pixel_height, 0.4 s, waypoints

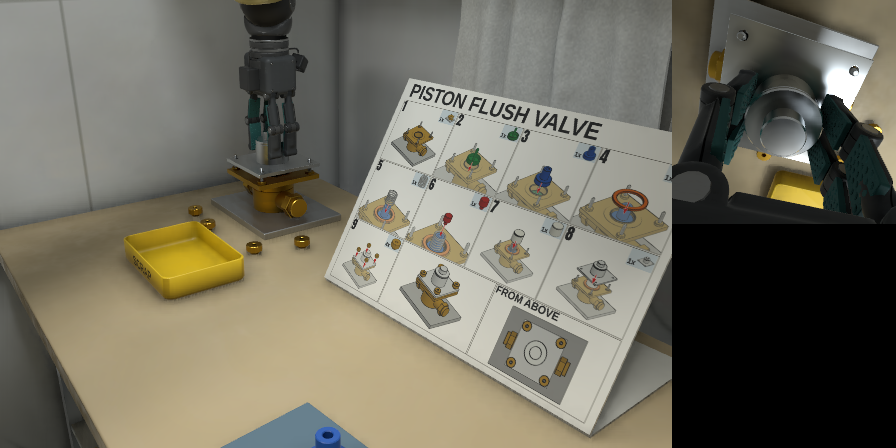R -109 310 1115, -1 100 0, 57 1 -82, 53. Camera 437, 0 38 92, 100 0 0

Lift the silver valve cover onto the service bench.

R269118174500501500491
